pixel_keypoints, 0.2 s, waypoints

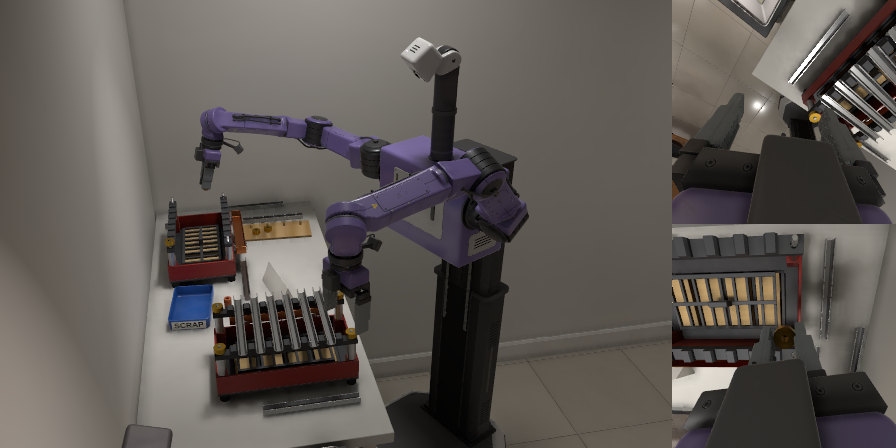R -421 -131 2209, -22 91 36, -34 -42 84, 27. L 20 186 1404, 1 89 46, -59 -37 72, 94. Base. Camera 1975, -1 -89 -46

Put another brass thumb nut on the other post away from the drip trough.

R354387498349441504348438494 L509559500493615500526653500 B500500500
